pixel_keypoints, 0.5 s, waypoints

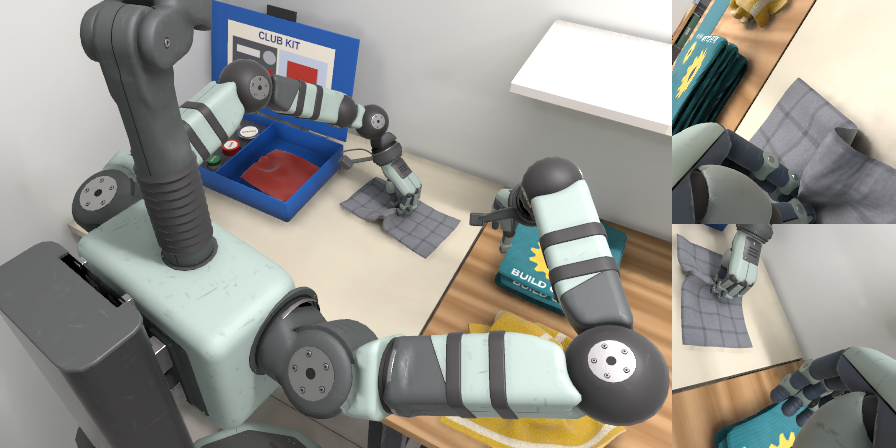R 269 18 916, 2 72 70, 5 -70 71, 39, tips 13 13 105, 18 65 106, 3 65 105, -11 65 102. L 138 -31 1215, 1 70 72, -74 -47 47, 0, tips 12 -31 105, 19 -42 105, 6 -43 106, -11 -39 102. Base. Camera 853, -1 -71 -70

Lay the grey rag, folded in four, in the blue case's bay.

R678430499t500500500i500500500m500500500r500500500 L569342426t505469484i497517491m498511494r500500500
